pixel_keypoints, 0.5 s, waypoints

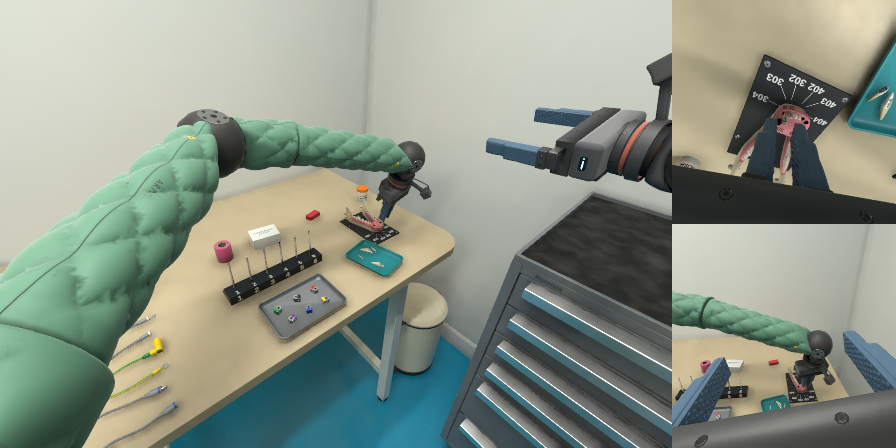R 277 -140 449, -54 -40 74, 81 -49 33, 110. L 154 -28 943, -20 72 67, -64 42 -64, 15. Camera 1364, 0 -84 -55

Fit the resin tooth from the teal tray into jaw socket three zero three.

R781384500655385500707335500 L560442502545489507549485497
